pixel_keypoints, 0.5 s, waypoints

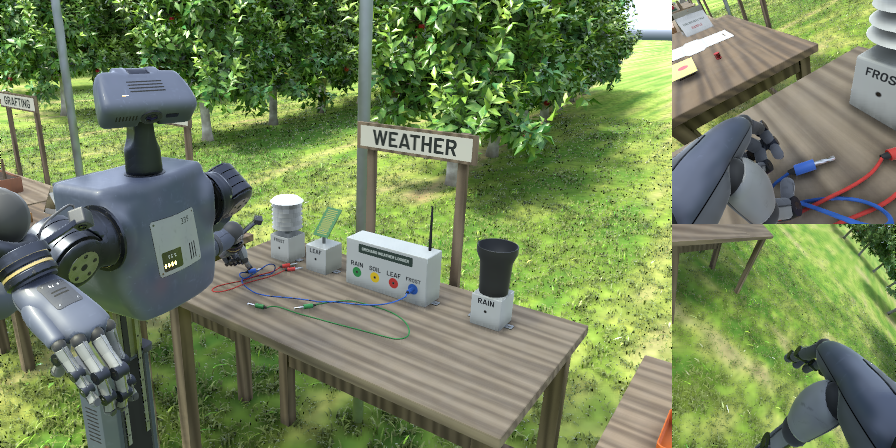R -295 190 708, 0 95 32, 89 15 -43, 96, tips 15 -12 123, 21 106 124, 4 106 125, -13 107 122, -28 104 102. L -306 146 1984, 33 79 52, 58 26 -77, 13, tips 17 -27 106, 17 -67 108, 6 -43 74, -10 -40 66, -22 -39 59. Base. Camera 807, 0 -95 -32

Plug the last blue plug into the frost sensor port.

R243597500t500500500 L399532514417575510411568515t500500500i500500500m500500500r500501500l500500500 B500500499
